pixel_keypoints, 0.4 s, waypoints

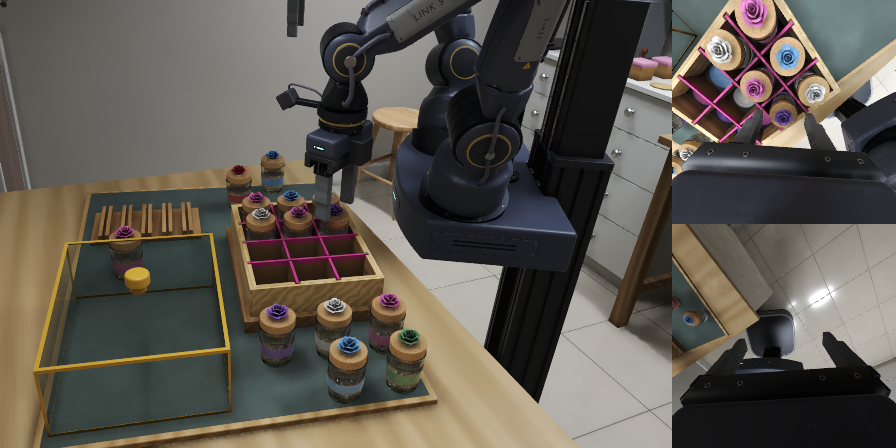R -85 -422 1286, -7 87 48, 6 -48 87, 110. L -1 -31 906, -7 87 49, 51 -39 76, 60. Base. Camera 1384, 7 -87 -48

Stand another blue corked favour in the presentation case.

R461125500455212500463194500 L487305537496405534468430536 B500500500
